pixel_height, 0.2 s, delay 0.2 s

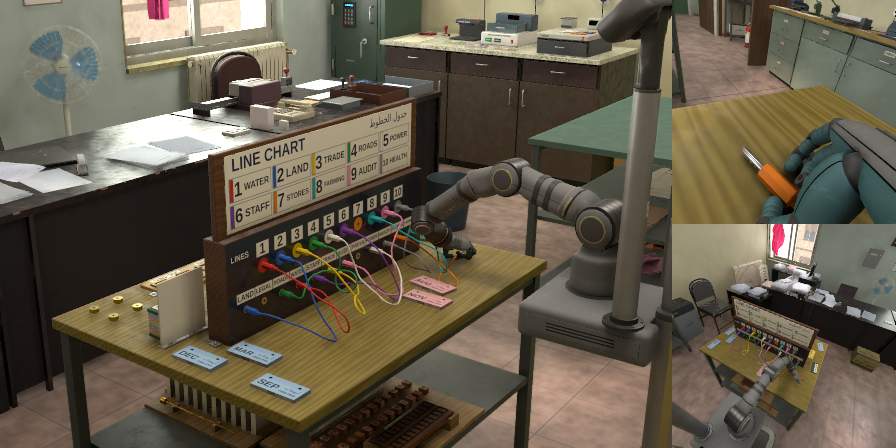R 346 943 2454, 5 84 54, 100 0 -8, 16, tips 14 19 90, 14 59 91, 5 37 62. Base. Camera 942, 0 32 95, 100 1 0

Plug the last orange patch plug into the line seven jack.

R457257000500500500493t501505500i501495500m500500500 B500500500
